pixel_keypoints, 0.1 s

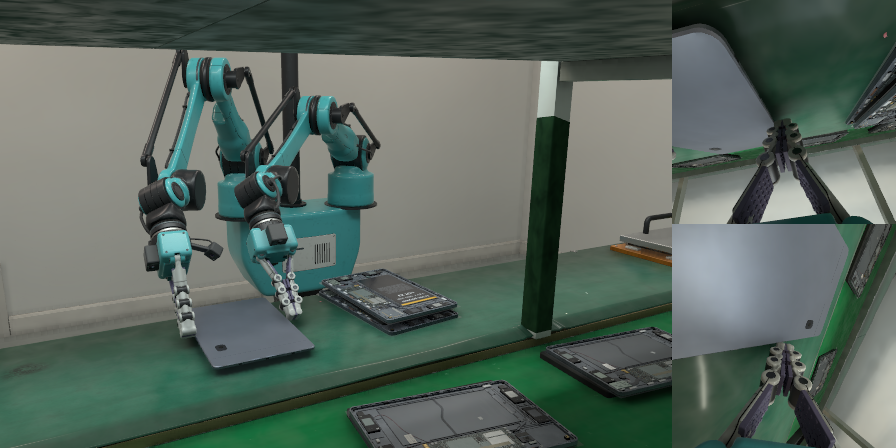R -243 167 927, 30 83 -46, 32 -55 -78, 0. L -77 150 1007, 32 83 -45, 90 -11 43, 0. Camera 403, 0 -97 -22

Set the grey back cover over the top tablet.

R348529502361626502362618502 L443514500467597501454600499
